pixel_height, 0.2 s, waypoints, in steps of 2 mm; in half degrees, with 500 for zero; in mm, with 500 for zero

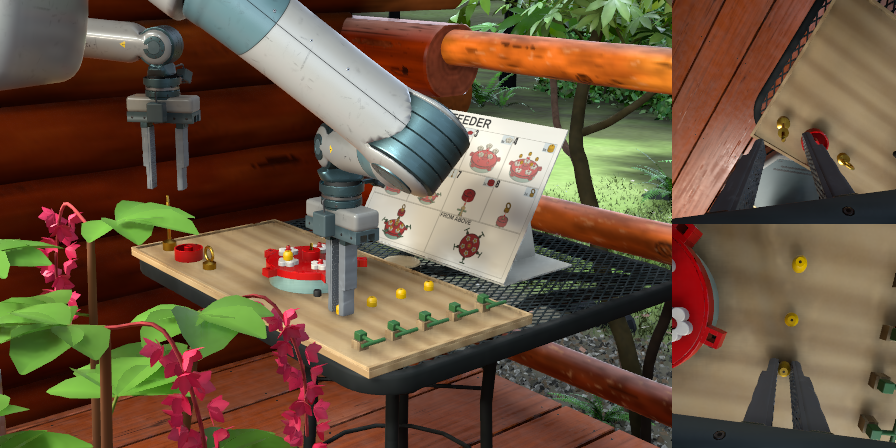R 10 534 1432, 0 100 -1, 61 -1 -79, 16. L -322 416 1781, 0 100 0, 98 0 -20, 49. Camera 1292, 0 27 96, 100 0 0

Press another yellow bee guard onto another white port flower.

R334284394500500500484 L166181438500501500500
